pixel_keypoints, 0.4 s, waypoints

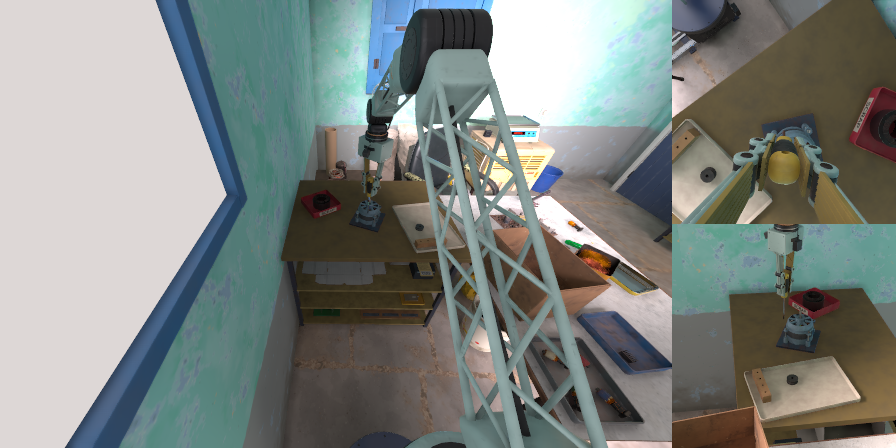R 160 -161 1089, 0 75 66, -72 -46 52, 29. Base. Camera 837, 0 -75 -66

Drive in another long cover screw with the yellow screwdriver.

R527407518526443527522443505 B500500500
